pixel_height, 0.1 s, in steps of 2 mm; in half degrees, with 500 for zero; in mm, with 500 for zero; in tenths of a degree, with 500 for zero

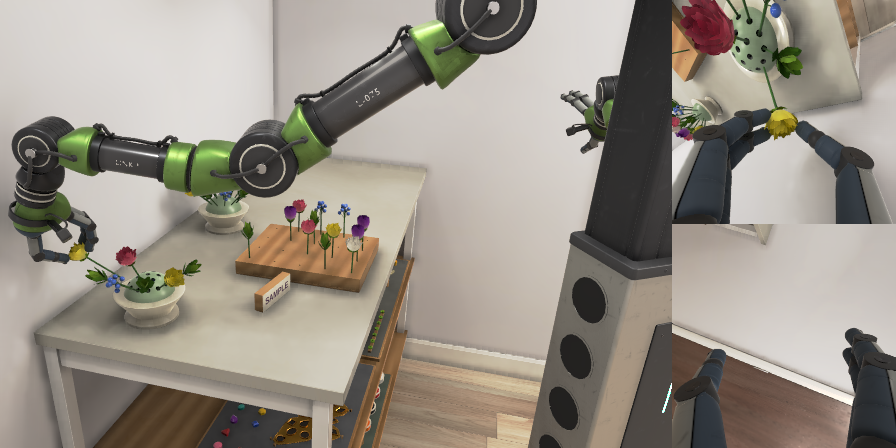R 633 309 1455, -5 22 97, -39 -90 18, 126, tips 0 -75 146, 12 74 147, -12 74 147. L -465 464 941, 12 84 52, -72 44 -54, 26, tips 0 21 145, 12 -22 146, -12 -22 146. Base. Camera 1471, 1 39 92, 100 -3 0

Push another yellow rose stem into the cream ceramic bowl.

R576122581500500500500i500500500m500500500 L077252501500500500485t500494498i500505499m500505498 B500500500
